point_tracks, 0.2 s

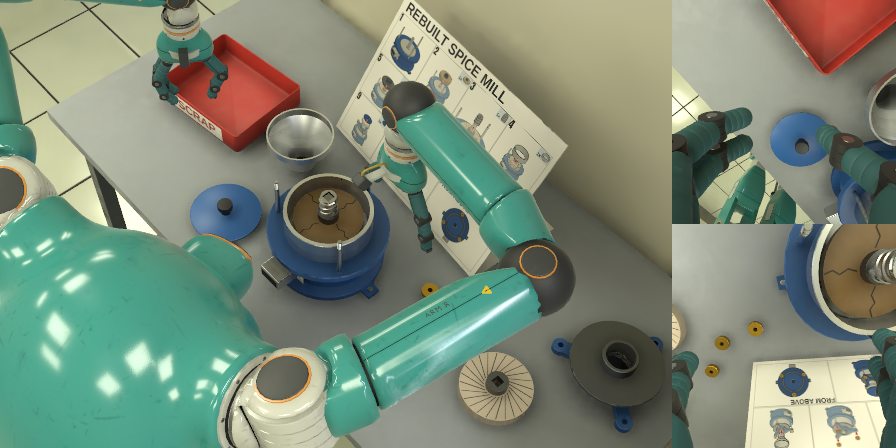R 97 -22 1443, -1 58 82, -54 -69 48, 126, tips 0 -76 145, 12 74 147, -12 74 146. L -247 -227 1591, -2 57 82, 100 -5 5, 48, tips 0 33 146, 12 -32 146, -12 -32 146. Base. Camera 1382, 1 -57 -82
0: (402.4, 160.1, 1.345)
1: (424.7, 241.5, 1.408)
2: (371.0, 177.5, 1.478)
3: (0.000, -0.076, 0.145)
4: (0.012, 0.074, 0.147)
5: (-0.012, 0.074, 0.146)
10: (183.1, 39.9, 1.492)
11: (211.2, 90.0, 1.593)
12: (171.3, 91.5, 1.590)
13: (0.000, 0.033, 0.146)
14: (0.012, -0.032, 0.146)
15: (-0.012, -0.032, 0.146)
base: (0.000, 0.000, 0.000)

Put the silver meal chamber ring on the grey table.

0: (371.1, 144.0, 1.351)
1: (394.9, 225.3, 1.415)
2: (341.6, 162.7, 1.484)
10: (183.0, 39.7, 1.492)
11: (211.3, 89.8, 1.593)
12: (171.1, 91.4, 1.589)
13: (0.000, 0.034, 0.146)
14: (0.012, -0.032, 0.147)
